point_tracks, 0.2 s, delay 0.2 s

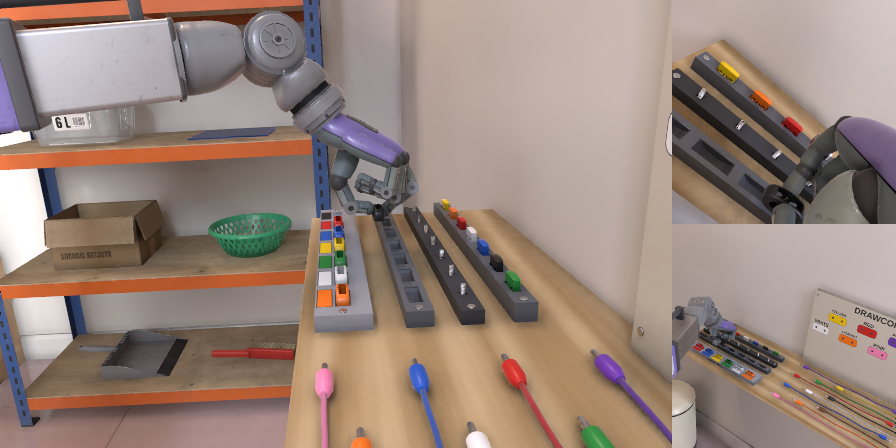R 49 -7 642, 5 96 27, 100 -5 0, 0, tips 18 38 103, 18 62 104, 7 33 74, -8 29 68, -17 31 59. Base. Camera 212, -5 -96 -28
0: (372.3, 117.8, 0.610)
1: (367.2, 217.8, 0.643)
2: (383.6, 216.9, 0.642)
3: (0.018, 0.038, 0.103)
4: (0.018, 0.062, 0.104)
5: (0.007, 0.033, 0.074)
6: (-0.008, 0.029, 0.068)
7: (-0.017, 0.031, 0.059)
base: (0.000, 0.000, 0.000)

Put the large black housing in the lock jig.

0: (338.3, 113.9, 0.692)
1: (335.1, 202.7, 0.725)
2: (349.9, 201.9, 0.725)
3: (0.018, 0.040, 0.102)
4: (0.019, 0.060, 0.103)
6: (-0.008, 0.030, 0.066)
7: (-0.016, 0.030, 0.061)
